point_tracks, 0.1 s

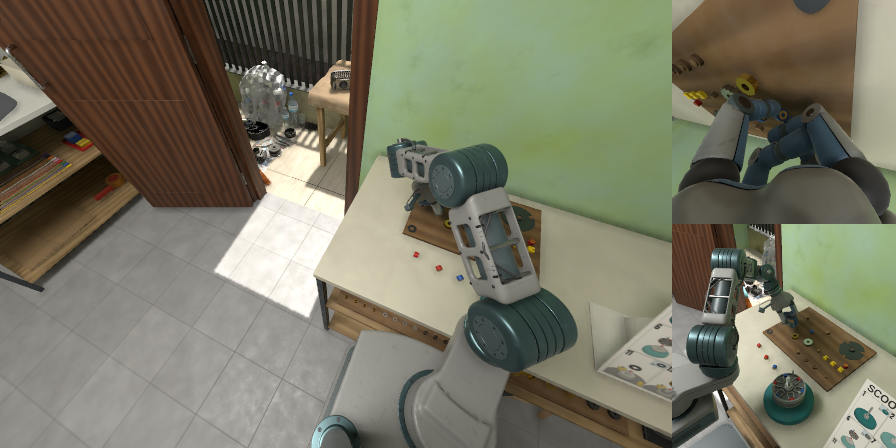R 349 -64 883, 54 46 71, -2 -83 56, 13, tips 0 -19 157, -15 0 130, 0 13 158, 23 0 97. Base. Camera 1542, 0 -56 -83
0: (426.8, 184.2, 0.798)
1: (437.9, 208.0, 0.873)
2: (435.5, 200.4, 0.892)
3: (0.000, -0.019, 0.157)
4: (-0.015, 0.000, 0.130)
5: (0.000, 0.013, 0.158)
6: (0.023, 0.000, 0.097)
base: (0.000, 0.000, 0.000)

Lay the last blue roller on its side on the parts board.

0: (419.1, 188.5, 0.819)
1: (436.4, 207.5, 0.887)
2: (435.0, 203.0, 0.898)
3: (0.000, -0.014, 0.155)
4: (-0.017, 0.000, 0.127)
5: (0.000, 0.004, 0.154)
6: (0.023, 0.000, 0.099)
